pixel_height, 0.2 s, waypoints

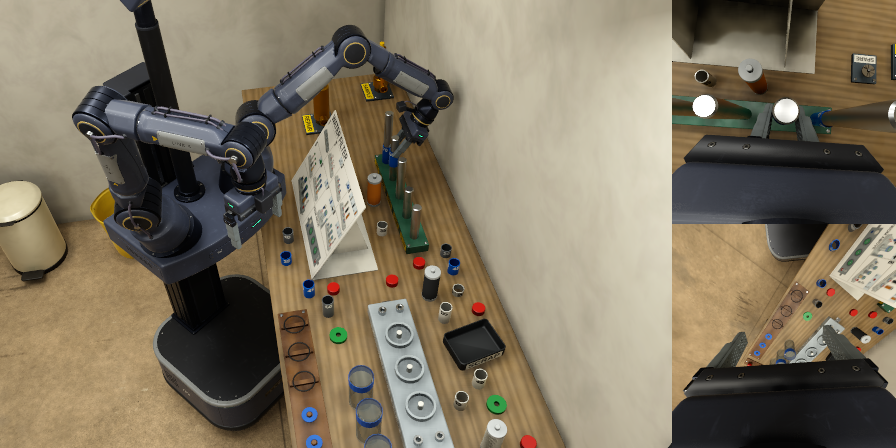R -186 982 917, 0 100 0, 65 0 76, 110. L 159 1267 1497, -54 84 -10, -18 0 98, 31. Base. Camera 1416, -1 73 68, 100 2 0

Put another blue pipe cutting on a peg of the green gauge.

R256225434500500500500 L394158111500500500470
